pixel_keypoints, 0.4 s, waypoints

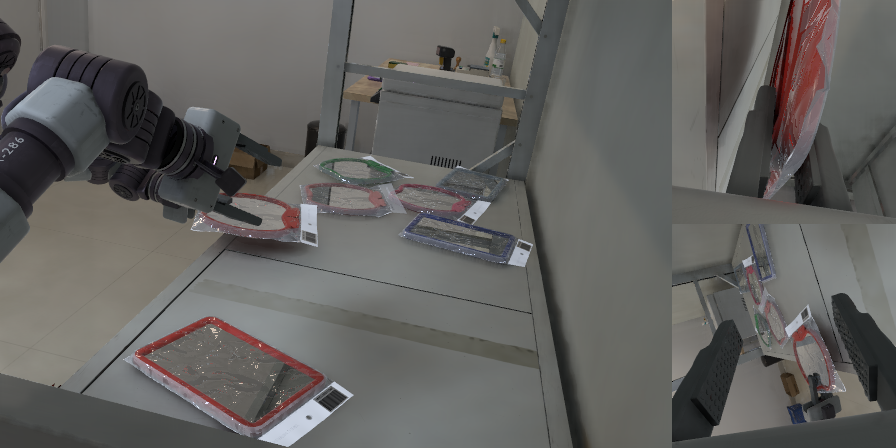R -95 -44 827, 55 27 79, -31 95 -11, 70. L -207 -31 1263, 94 28 -22, 18 -90 -39, 15. Camera 517, 12 -92 -37

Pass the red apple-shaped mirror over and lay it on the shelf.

R360400500437400500415497500 L348440491402458494401472489
